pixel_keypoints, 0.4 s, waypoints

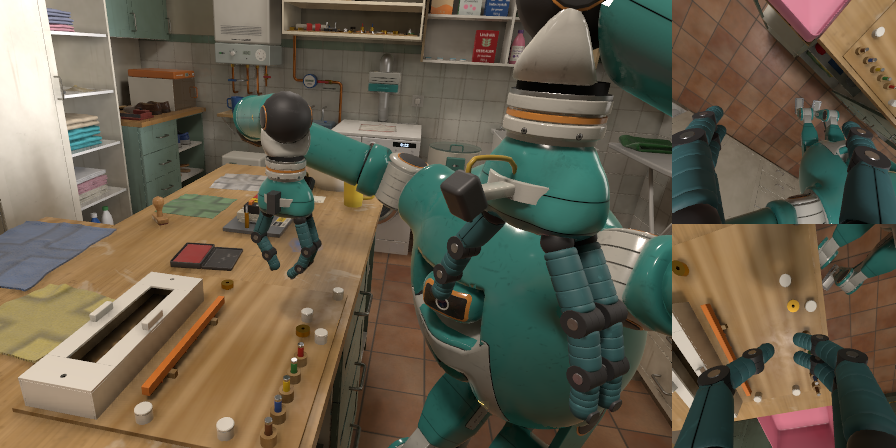R -82 65 718, -5 93 37, 93 18 -33, 20, tips 0 -19 145, 12 18 146, -12 18 146. L 131 81 340, -5 93 36, -46 -34 82, 126, tips 0 75 145, 12 -74 147, -12 -74 147. Base. Camera 485, 5 -93 -36

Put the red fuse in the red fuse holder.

R471528452457631448482636459t500500500i500500500m500500500 L702430500 B500500500
